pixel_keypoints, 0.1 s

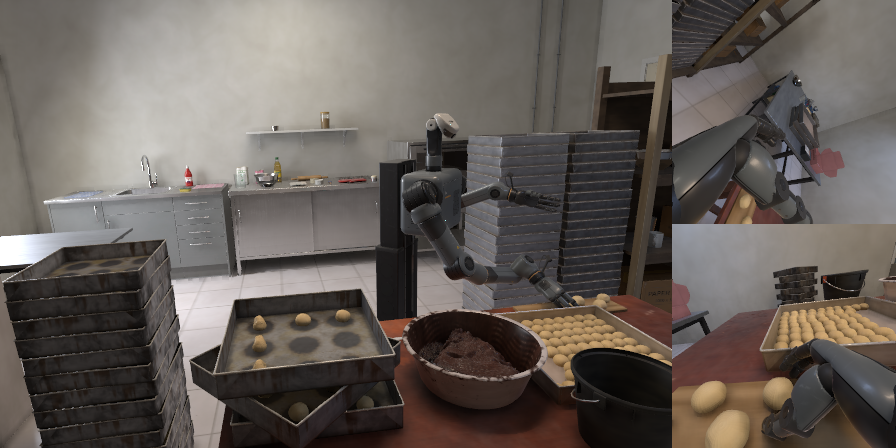R 894 311 1540, 71 71 2, -15 17 -97, 68, tips 18 5 124, 27 89 125, 6 89 124, -13 41 67. L 920 -108 1750, 43 17 -88, -85 -23 -46, 96, tips 17 13 122, 29 -106 123, 6 -107 125, -18 -107 121. Base. Camera 722, -4 -97 -23

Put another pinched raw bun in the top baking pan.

R710586500729614496736626503t499507500i500494500m500494500r500500500 L687457500 B500500500
